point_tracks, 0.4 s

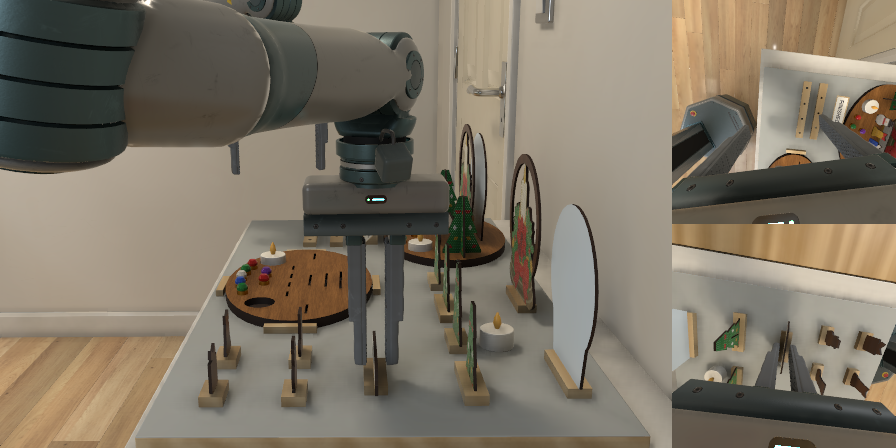R 38 119 730, 2 97 24, -100 1 2, 18. L -93 -97 1240, 1 97 25, 97 -7 22, 128. Camera 343, -2 -97 -24
0: (374.3, 226.3, 0.701)
1: (394.8, 347.6, 0.730)
2: (355.3, 348.0, 0.731)
10: (275.2, 88.2, 1.210)
11: (321.9, 160.6, 1.256)
12: (232.0, 165.4, 1.223)

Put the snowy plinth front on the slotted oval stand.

0: (374.6, 225.9, 0.701)
1: (385.7, 347.2, 0.730)
2: (364.7, 347.4, 0.731)
10: (275.1, 88.2, 1.210)
11: (321.9, 160.6, 1.256)
12: (231.9, 165.4, 1.223)
